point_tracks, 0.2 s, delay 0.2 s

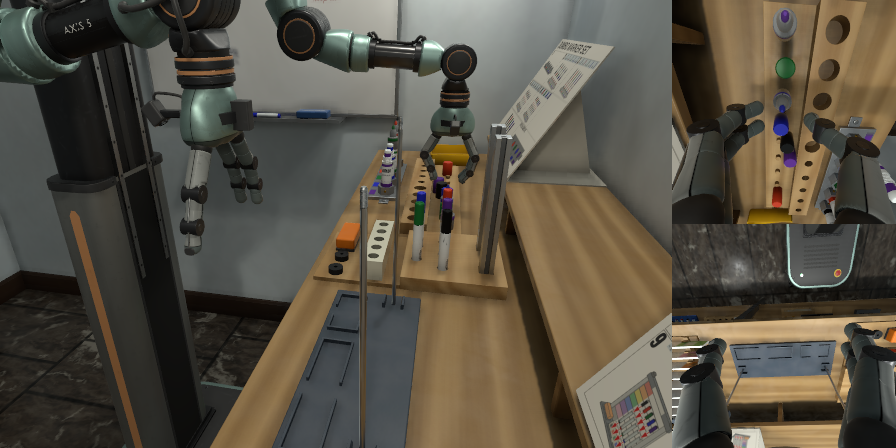R -133 -13 533, 2 91 41, 22 -40 89, 126, tips 0 -75 146, 12 74 147, -12 74 147. L 247 -110 985, 2 92 40, -97 -8 21, 44, tips 0 31 146, 12 -30 147, -12 -30 146. Base. Camera 1201, -2 -91 -41
0: (210.1, 110.2, 0.484)
1: (192.2, 238.7, 0.468)
2: (247.6, 191.7, 0.598)
3: (0.000, -0.075, 0.146)
4: (0.012, 0.074, 0.147)
5: (-0.012, 0.074, 0.147)
10: (451.9, 118.2, 0.937)
11: (432.4, 172.3, 0.992)
12: (462.0, 173.8, 0.979)
13: (0.000, 0.031, 0.146)
14: (0.012, -0.030, 0.147)
15: (-0.012, -0.030, 0.146)
base: (0.000, 0.000, 0.000)

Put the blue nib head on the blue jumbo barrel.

0: (210.2, 110.6, 0.484)
1: (192.2, 239.2, 0.468)
2: (247.7, 192.0, 0.598)
10: (451.9, 122.2, 0.939)
11: (432.7, 176.0, 0.994)
12: (461.7, 177.5, 0.981)
13: (0.000, 0.028, 0.146)
14: (0.012, -0.028, 0.147)
15: (-0.012, -0.028, 0.146)
